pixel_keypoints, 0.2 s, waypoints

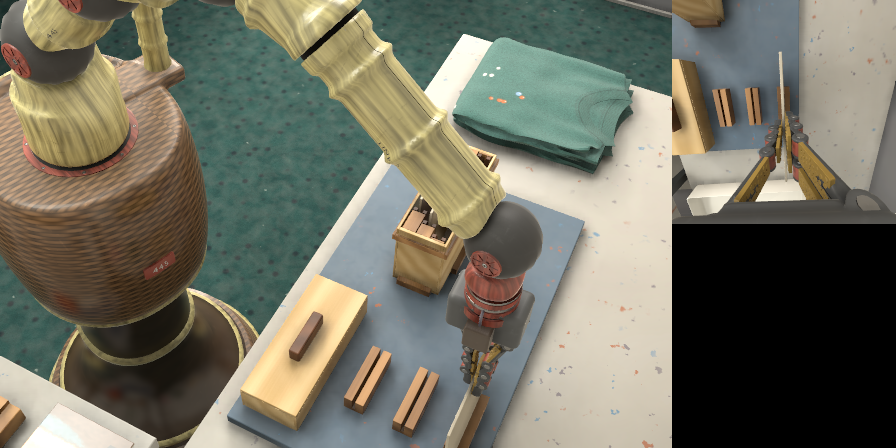R 186 198 1049, 3 65 76, 89 33 -32, 3. Camera 1116, 0 -64 -77

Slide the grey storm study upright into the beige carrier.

R651624474634698476647706477
